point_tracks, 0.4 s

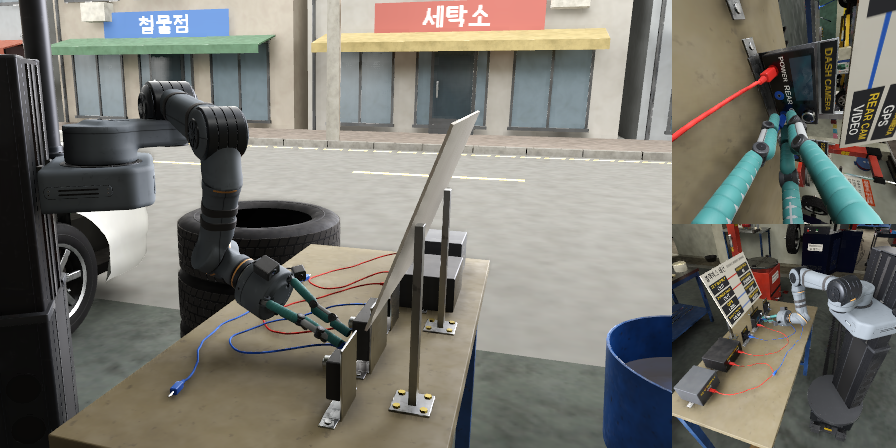R 5 193 999, 79 45 -40, 55 -82 16, 14. Base. Camera 461, 1 -97 -23
0: (284.3, 300.7, 1.048)
1: (332.5, 345.1, 0.997)
2: (343.5, 327.9, 1.002)
base: (0.000, 0.000, 0.000)

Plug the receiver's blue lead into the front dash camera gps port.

0: (293.0, 301.9, 1.043)
1: (344.3, 343.0, 0.993)
2: (350.8, 332.7, 0.996)
base: (0.000, 0.000, -0.001)
